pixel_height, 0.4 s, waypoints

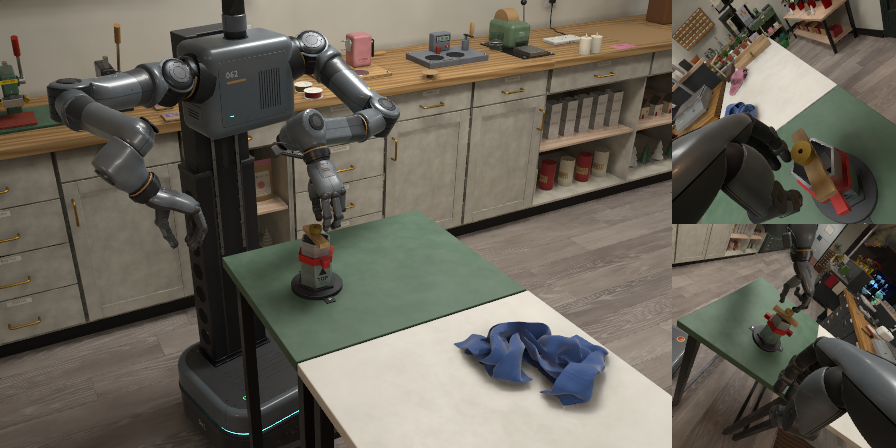R -322 696 1269, 0 100 0, 91 0 42, 14, tips 17 31 123, 25 62 125, 6 62 124, -14 62 121. L -35 758 1471, 0 100 1, -49 -1 87, 34, tips 16 -21 123, 26 -72 124, 6 -72 124, -13 -40 66. Base. Camera 923, 0 46 89, 100 1 0

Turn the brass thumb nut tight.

R180239227500500500500t500499500i500500500m500501500r500500500 L302227166500500500499t500500500i500501500r500500500 B500500500
